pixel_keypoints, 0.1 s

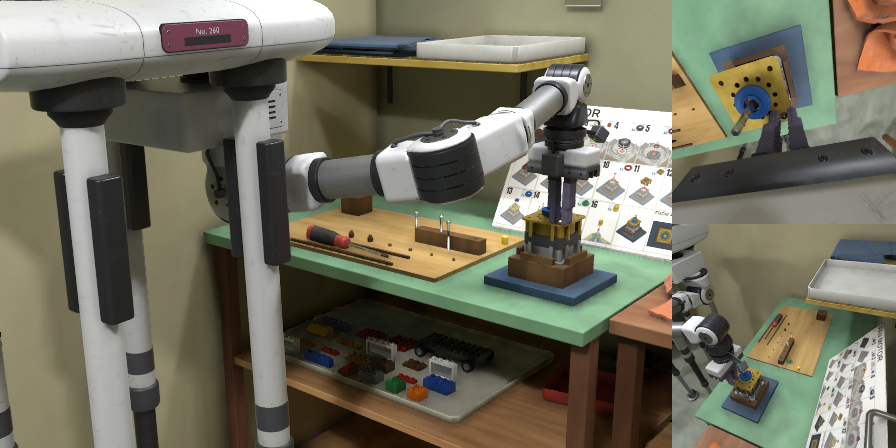R 384 -13 1470, 2 96 26, 71 17 -68, 12. Base. Camera 1309, -2 -96 -27

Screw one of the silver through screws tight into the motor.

R725383500717486497727488503 B500500500
